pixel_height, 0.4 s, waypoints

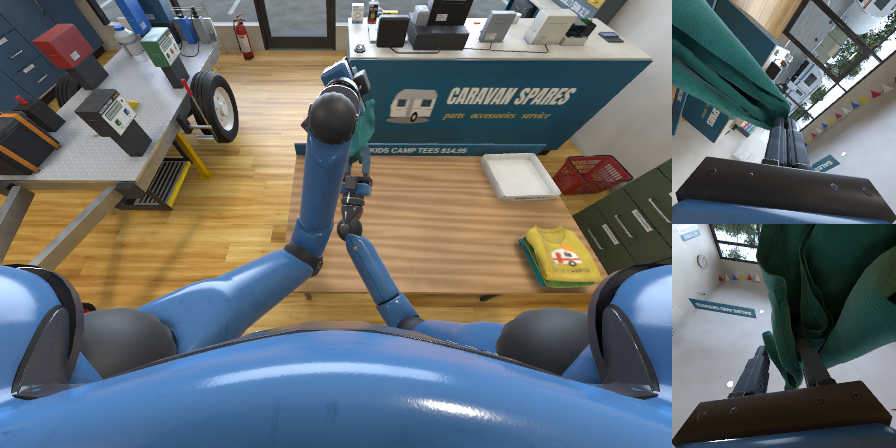R 64 457 502, 11 -51 85, -94 23 26, 43. L 34 267 531, 18 20 96, -46 -85 26, 4. Base. Head 0 60. Camera 870, 0 87 50, 100 0 0

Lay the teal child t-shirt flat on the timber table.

R357151413500500499479 L350076603500500500499 B500500500 E501500
